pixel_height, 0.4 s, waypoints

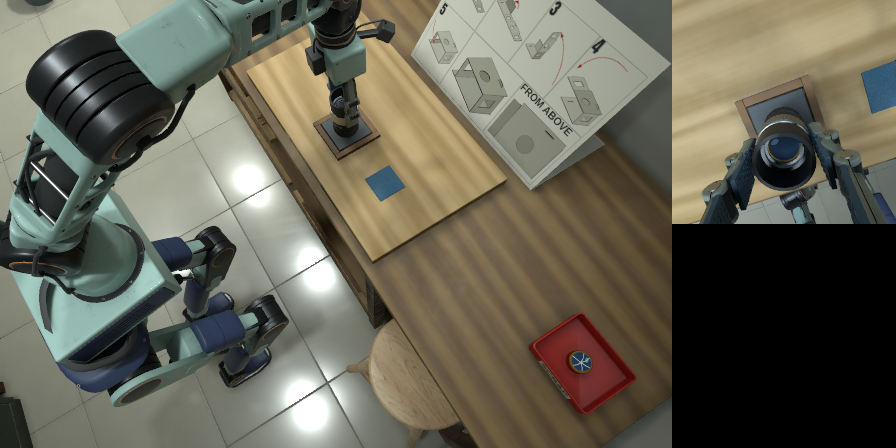R -44 696 519, 0 100 1, 43 0 -90, 54. Base. Camera 811, -8 93 36, 100 8 0

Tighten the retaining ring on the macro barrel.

R343104114500600501491 B500500500
